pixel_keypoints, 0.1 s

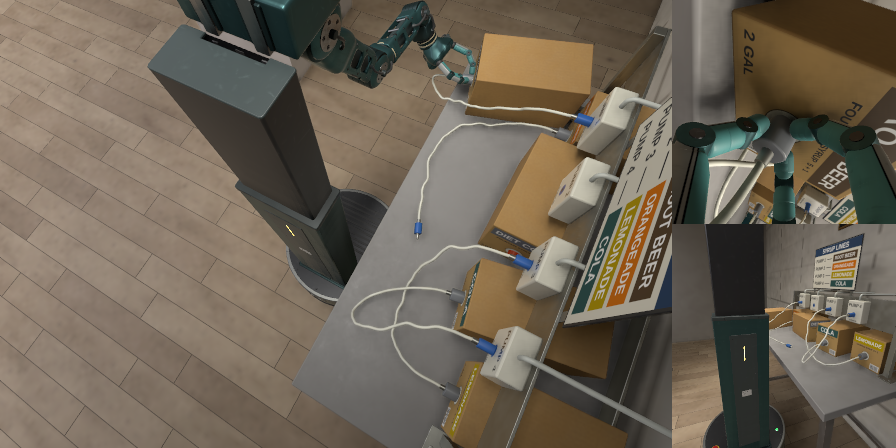R 405 -457 1138, 79 61 4, 5 0 -100, 24, tips 0 -23 151, 13 8 150, -20 11 150. Base. Camera 1028, -11 -33 -94

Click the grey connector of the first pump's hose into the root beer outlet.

R601243500630282494633277508t500533481i467481472m536479473 B500500500
